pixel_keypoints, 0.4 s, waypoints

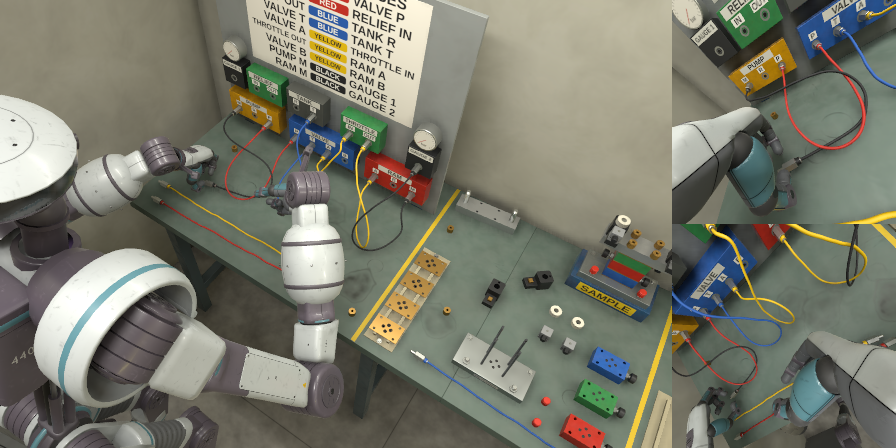R -187 -69 1412, -83 -8 55, 48 40 78, 15, tips 21 33 153, 23 83 155, 9 54 93. L -403 -136 1638, 0 57 82, -37 77 -53, 15, tips 24 -33 133, 26 -83 135, 9 -54 93. Base. Camera 2067, 2 -59 -80

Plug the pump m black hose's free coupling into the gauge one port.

R465464500427457502433464498t500500500i500500500m500500499 L364403515369447515375435514t500500500i500500500m500500501 B500500500
